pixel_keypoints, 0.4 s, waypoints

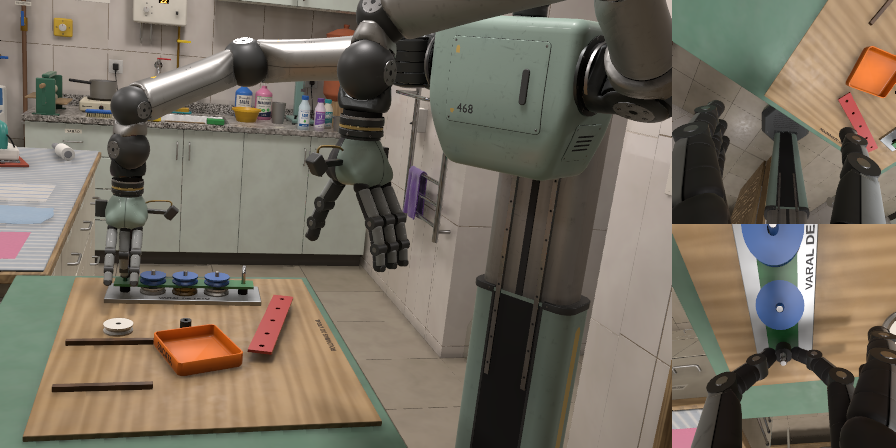R -410 84 1406, -10 97 24, 19 26 -95, 14, tips 0 -17 145, 23 94 136, 0 15 146, -23 94 136. L 20 26 992, -8 97 24, -70 -23 67, 126, tips 0 76 145, 23 -74 147, 0 -74 147, -23 -74 147. Base. Camera 527, 9 -97 -24

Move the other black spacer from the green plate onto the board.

R293447495292534491290539500t500511496i500490507m500485493r500490507 L521398500478508500553548500 B500500500
